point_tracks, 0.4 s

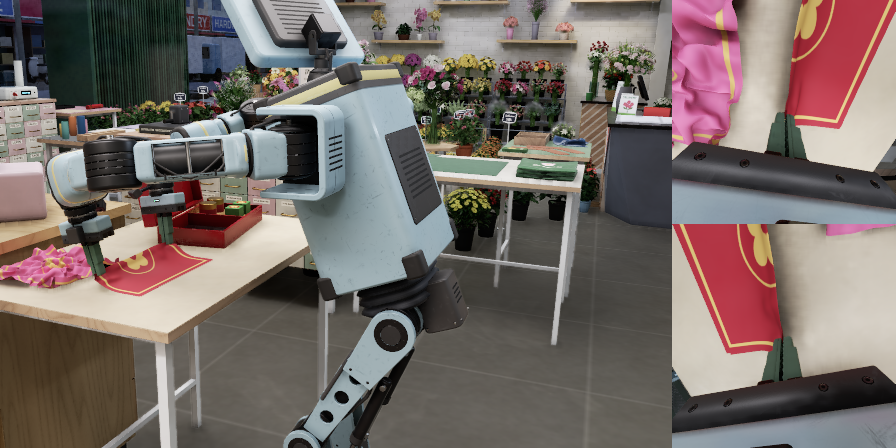R -447 42 1742, 10 99 8, -92 7 39, 2. L -544 105 1504, 19 95 24, 91 -8 -40, 2. Base. Camera 525, 2 -97 -25
0: (160.8, 193.9, 1.733)
1: (169.8, 238.6, 1.738)
2: (163.1, 239.1, 1.746)
10: (82.5, 218.7, 1.476)
11: (100.9, 268.4, 1.500)
12: (93.6, 269.0, 1.509)
base: (0.000, 0.000, 0.000)

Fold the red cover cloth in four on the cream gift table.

0: (157.4, 200.8, 1.742)
1: (168.5, 245.2, 1.744)
2: (157.5, 245.9, 1.758)
10: (80.1, 226.3, 1.485)
11: (100.2, 275.7, 1.507)
12: (88.2, 276.3, 1.521)
